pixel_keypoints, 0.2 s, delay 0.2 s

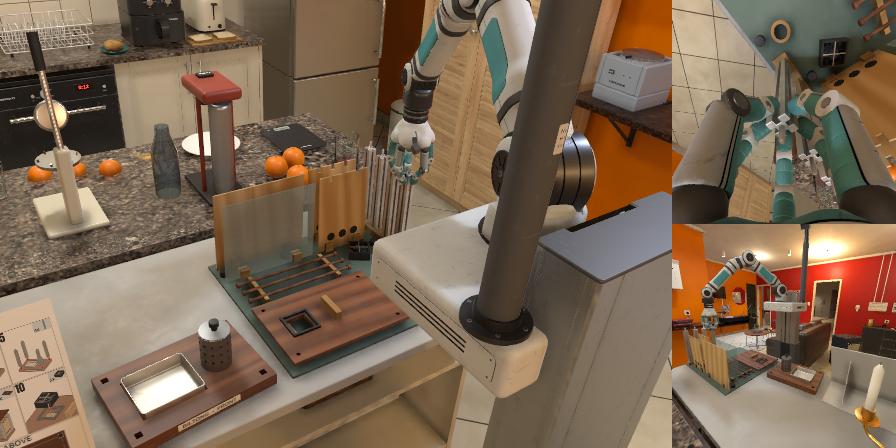R 180 -121 1526, -5 85 53, -54 -47 70, 25, tips 0 -21 147, 19 -7 146, 12 16 147, -12 16 147, -19 -6 147. Base. Camera 935, 5 -85 -53

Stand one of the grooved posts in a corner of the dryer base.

R576359500573429506568424495t500517491i478507487m485480485r514480486l522507486 B500500500
